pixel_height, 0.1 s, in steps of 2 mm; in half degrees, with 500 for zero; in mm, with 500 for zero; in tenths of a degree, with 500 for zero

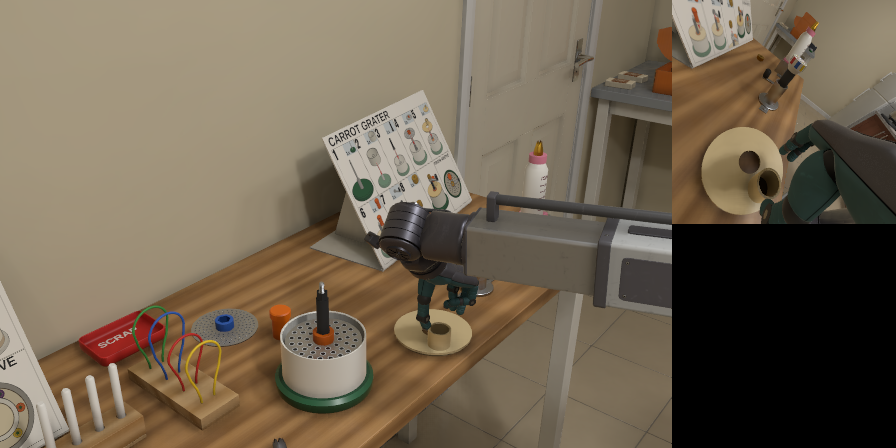R 169 685 1049, 0 100 0, 76 0 65, 60, tips 15 10 122, 23 86 123, 6 85 123, -9 32 78, -19 32 71. Base. Camera 1635, -1 44 90, 100 2 0

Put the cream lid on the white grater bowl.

R440322466500500500493t500503500i500496500m500495500r500500500l501501500 B500500500
